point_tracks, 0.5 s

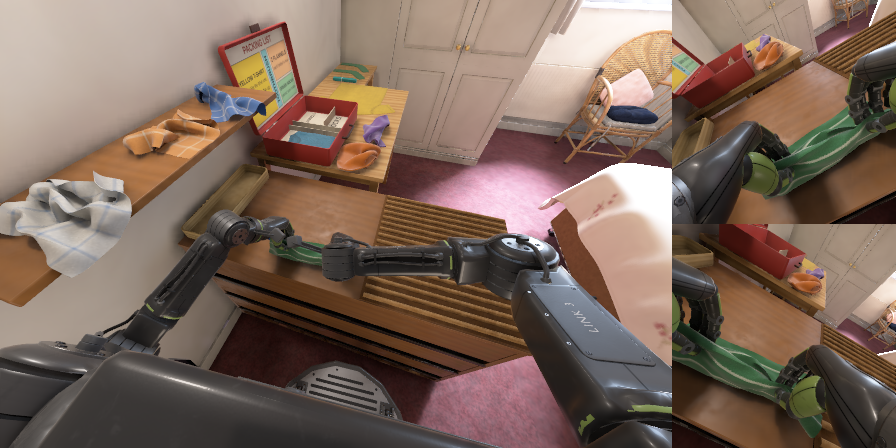R -10 100 650, -18 57 80, 31 -74 60, 2, tips 16 41 122, 21 57 124, 4 60 125, -12 55 122, -27 58 109. L -145 64 676, 19 67 72, -31 74 -60, 7, tips 15 -37 124, 21 -59 125, 4 -59 125, -12 -61 121, -28 -56 110. Base. Head 12 50. Camera 1315, 0 -64 -77
0: (339.4, 235.7, 0.554)
1: (330.2, 260.7, 0.643)
2: (332.6, 254.3, 0.656)
3: (0.016, 0.041, 0.122)
4: (0.021, 0.057, 0.124)
5: (0.004, 0.060, 0.125)
6: (-0.012, 0.055, 0.122)
7: (-0.027, 0.058, 0.109)
10: (271.3, 216.9, 0.590)
11: (285.0, 247.6, 0.668)
12: (288.8, 240.6, 0.684)
13: (0.015, -0.037, 0.124)
14: (0.021, -0.059, 0.125)
15: (0.004, -0.059, 0.125)
16: (-0.012, -0.061, 0.121)
17: (-0.028, -0.056, 0.110)
base: (0.000, 0.000, 0.000)
head: (0.208, 0.872)

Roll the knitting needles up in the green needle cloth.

0: (340.4, 233.0, 0.558)
1: (330.6, 259.1, 0.645)
2: (332.8, 253.6, 0.657)
3: (0.016, 0.043, 0.122)
4: (0.021, 0.056, 0.124)
6: (-0.012, 0.056, 0.122)
10: (272.7, 214.8, 0.593)
11: (285.9, 245.8, 0.671)
12: (288.8, 240.7, 0.684)
13: (0.015, -0.040, 0.123)
14: (0.021, -0.056, 0.124)
15: (0.004, -0.058, 0.125)
16: (-0.012, -0.061, 0.122)
17: (-0.028, -0.057, 0.110)
head: (0.206, 0.872)
